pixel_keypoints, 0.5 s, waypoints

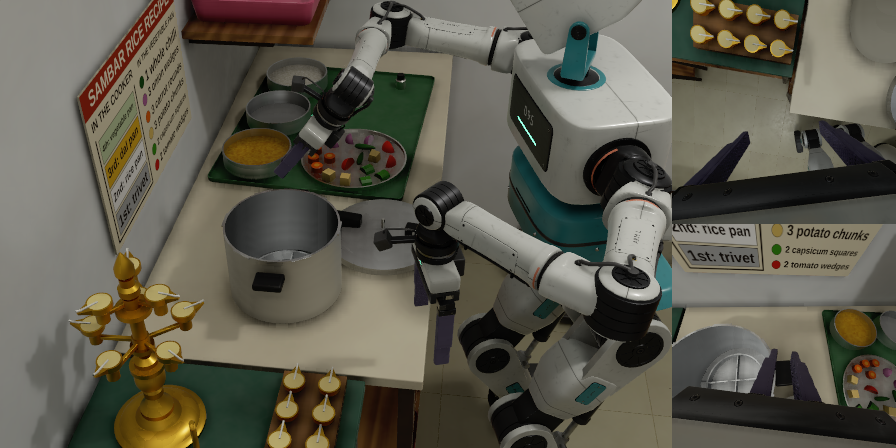R -104 -118 1730, -53 51 68, 35 -60 72, 24. L 161 175 1434, 2 78 62, -16 -61 77, 128. Base. Camera 1190, -3 -78 -62

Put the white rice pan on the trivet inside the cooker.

R501337600468386600477372597 L597573500583608500604700500 B500500500
